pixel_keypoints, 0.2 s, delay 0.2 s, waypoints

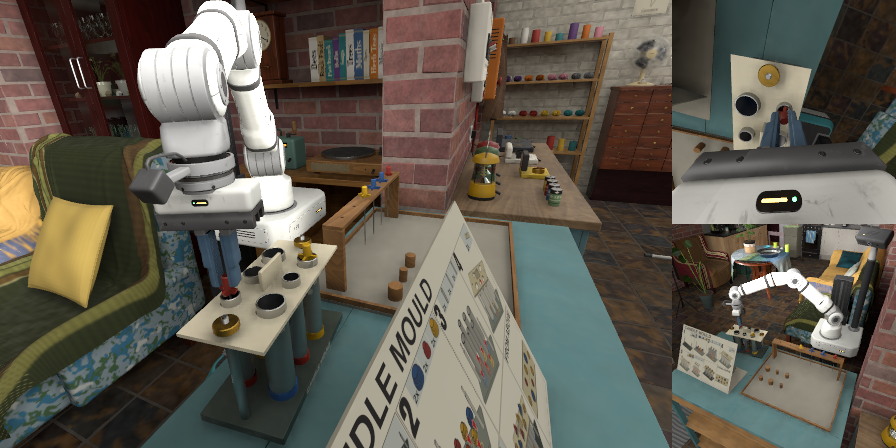R -141 66 424, 5 92 39, -100 3 7, 12. Base. Camera 416, -5 -92 -39

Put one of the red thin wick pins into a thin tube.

R373452509399585510384584508 B500500500
